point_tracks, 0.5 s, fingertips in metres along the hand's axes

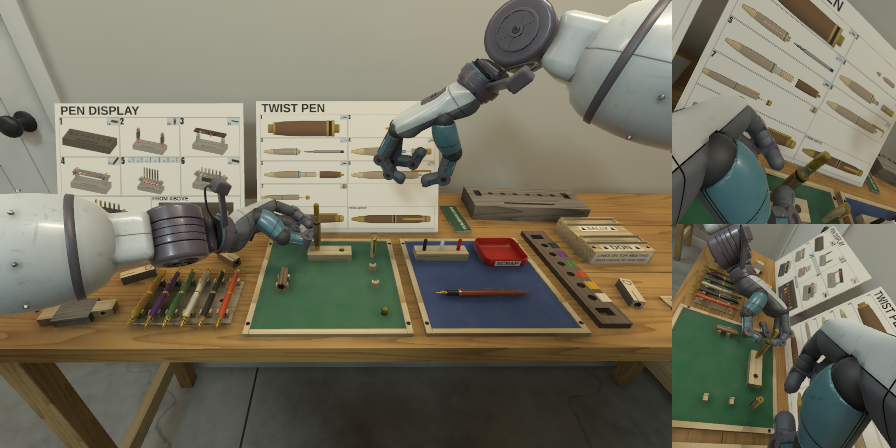R 134 -70 569, 1 85 53, -93 -19 31, 12, tips 24 35 134, 26 81 135, 9 54 93. L -46 17 652, 91 30 29, 13 44 -89, 10, tips 24 -36 134, 26 -80 136, 9 -54 93. Base. Head 0 32. Camera 422, 0 -84 -54
0: (421.0, 112.2, 0.505)
1: (421.0, 184.2, 0.564)
2: (402.6, 181.5, 0.574)
3 thumb: (0.024, 0.035, 0.134)
4 index: (0.026, 0.081, 0.135)
5 middle: (0.009, 0.054, 0.093)
10: (253.2, 212.5, 0.617)
11: (312.7, 234.9, 0.638)
12: (311.6, 228.0, 0.665)
13 thumb: (0.024, -0.036, 0.134)
14 index: (0.026, -0.080, 0.136)
15 middle: (0.009, -0.054, 0.093)
base: (0.000, 0.000, 0.000)
head: (0.004, 0.564)

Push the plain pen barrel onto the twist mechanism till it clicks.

0: (421.0, 112.0, 0.505)
1: (421.1, 184.1, 0.564)
2: (402.7, 181.4, 0.574)
4 index: (0.027, 0.081, 0.135)
5 middle: (0.009, 0.055, 0.092)
10: (243.0, 199.3, 0.565)
11: (299.5, 234.2, 0.612)
12: (293.1, 231.8, 0.637)
13 thumb: (0.024, -0.037, 0.134)
14 index: (0.026, -0.080, 0.135)
head: (0.003, 0.565)
